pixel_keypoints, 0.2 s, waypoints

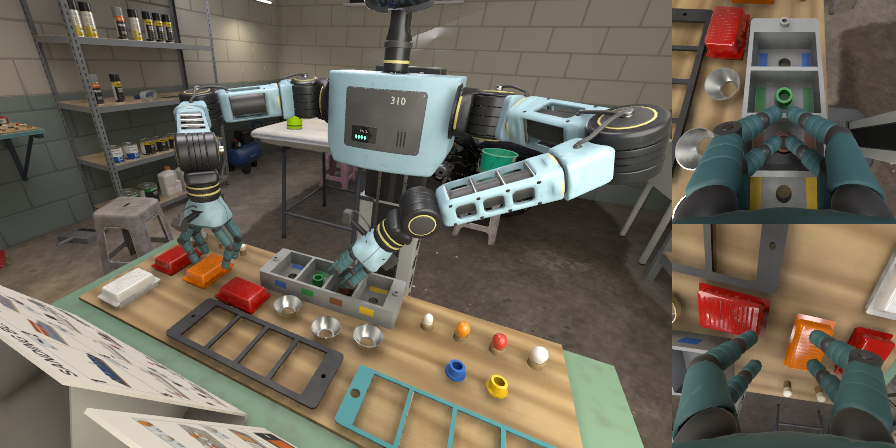R -256 66 665, -4 89 46, -98 -14 17, 53, tips 19 -35 131, 19 34 131, -19 34 131, -19 -34 131. L 10 105 662, -60 57 56, 39 -41 83, 3, tips 19 10 131, 19 -10 131, -19 -10 131, -19 9 130. Base. Camera 464, 4 -88 -47

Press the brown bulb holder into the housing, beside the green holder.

R370468499395550498361541500t500501500i500500500m500500500r500500500 L542533505507572509501584501t500500500m500500500r500502502
